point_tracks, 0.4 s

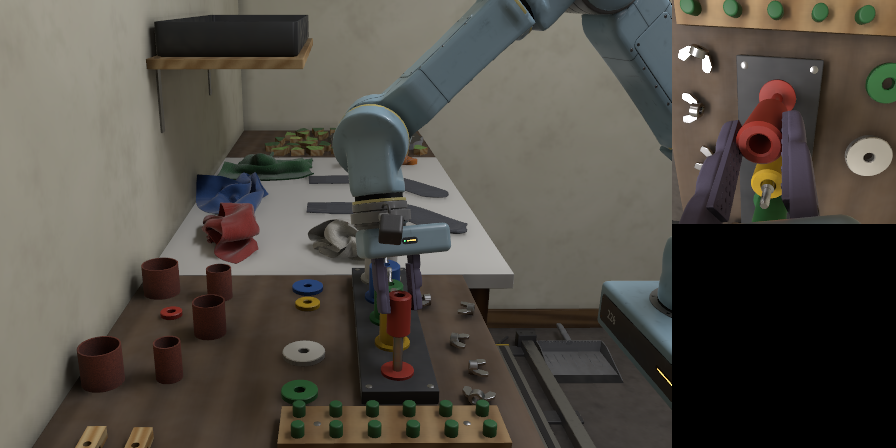R 61 91 774, 9 100 -1, -96 8 -25, 27. Base. Camera 444, 0 -95 -32
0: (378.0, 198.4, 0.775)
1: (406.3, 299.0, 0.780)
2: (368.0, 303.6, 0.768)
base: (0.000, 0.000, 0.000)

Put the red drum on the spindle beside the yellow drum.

0: (377.3, 232.6, 0.789)
1: (401.2, 331.9, 0.792)
2: (371.5, 335.8, 0.782)
